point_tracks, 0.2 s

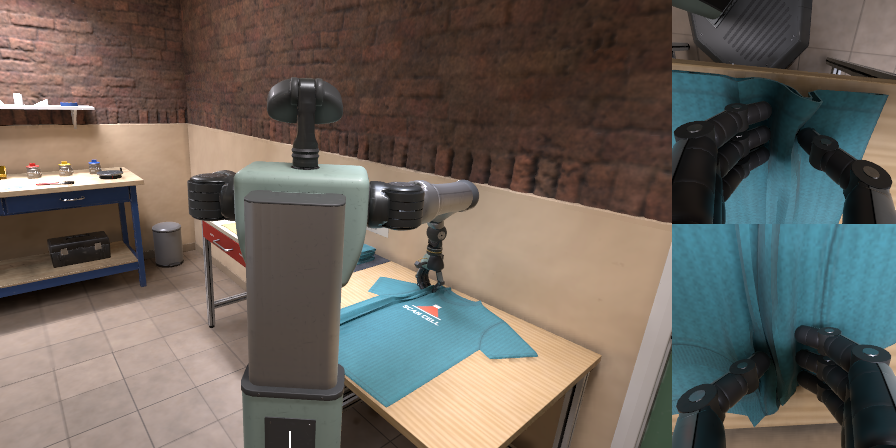R 378 255 1647, -4 95 30, -62 -26 74, 21, tips 0 -21 145, 23 18 146, 0 18 146, -23 18 146. L -66 342 1312, -4 95 30, -63 -26 73, 23, tips 0 21 145, 23 -20 146, 0 -19 146, -23 -19 146. Base. Camera 737, 4 -95 -30
0: (432.3, 258.8, 1.611)
1: (433.0, 288.4, 1.631)
2: (424.9, 284.5, 1.662)
3: (0.000, -0.021, 0.145)
4: (0.023, 0.018, 0.146)
5: (0.000, 0.018, 0.146)
6: (-0.023, 0.018, 0.146)
10: (315.2, 296.0, 1.275)
11: (310.4, 326.7, 1.327)
12: (318.4, 332.6, 1.296)
13: (0.000, 0.021, 0.145)
14: (0.023, -0.020, 0.146)
15: (0.000, -0.019, 0.146)
16: (-0.023, -0.019, 0.146)
base: (0.000, 0.000, 0.000)

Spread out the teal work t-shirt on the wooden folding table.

0: (432.2, 259.6, 1.612)
1: (430.8, 288.1, 1.640)
2: (426.9, 286.3, 1.655)
3: (0.000, -0.002, 0.138)
4: (0.023, 0.009, 0.143)
5: (0.000, 0.009, 0.143)
6: (-0.023, 0.009, 0.143)
10: (315.3, 296.7, 1.276)
11: (312.5, 328.9, 1.320)
12: (316.2, 331.7, 1.305)
13: (0.000, 0.001, 0.137)
14: (0.023, -0.009, 0.143)
15: (0.000, -0.008, 0.143)
16: (-0.023, -0.009, 0.143)
